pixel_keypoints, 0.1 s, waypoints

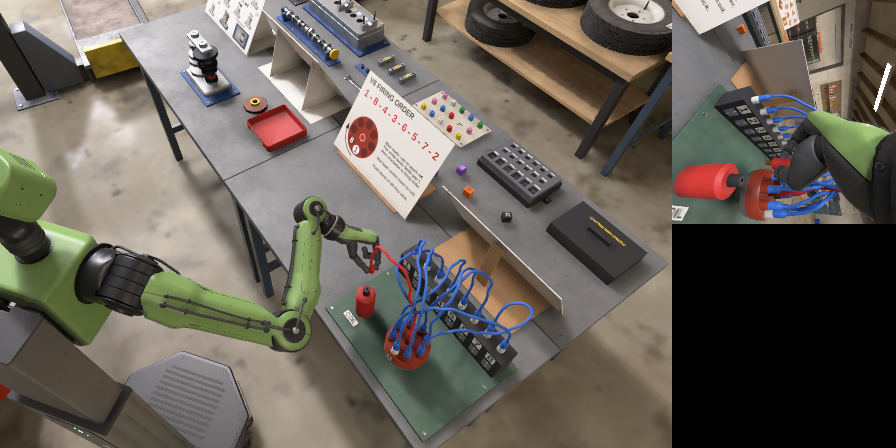R 90 112 1252, 29 91 29, 94 -33 9, 2, tips 15 35 123, 16 60 125, 7 45 62, -10 42 56. Base. Camera 2113, 0 -58 -81

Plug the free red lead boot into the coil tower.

R515518521528582511532579511t505537480i508462479m500500500r500500500 B500500500
